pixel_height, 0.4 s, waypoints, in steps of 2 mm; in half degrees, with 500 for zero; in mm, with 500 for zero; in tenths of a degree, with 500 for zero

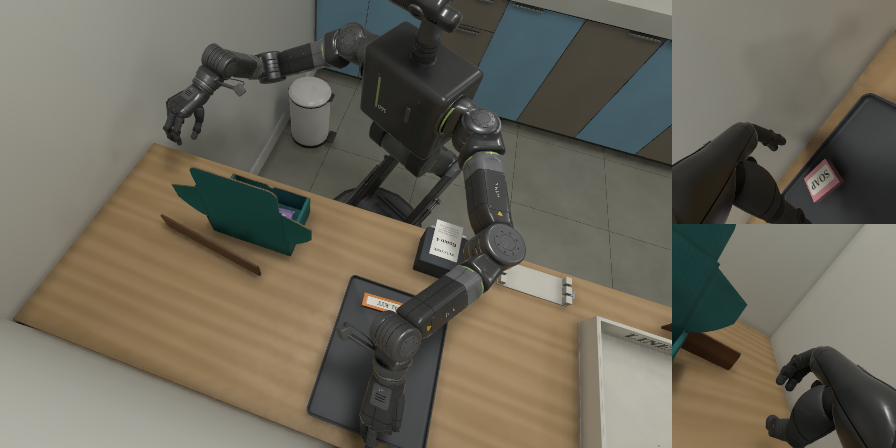R -368 756 680, -26 91 -33, -56 -43 -71, 38, tips 15 20 124, 24 73 125, 6 74 125, -10 40 66, -22 39 60. L 145 819 8, 29 94 -16, 42 2 91, 96, tips 15 9 124, 24 -102 126, 6 -102 125, -10 -40 66, -22 -39 59. Base. Camera 1772, 6 87 48, 100 -7 0

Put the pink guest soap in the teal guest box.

R185136508500500500501t500500500i500501500m500500500r500500500l500500500 L380416472499498499500t500500500i500499500m500500500r500500500l500500500 B500500500
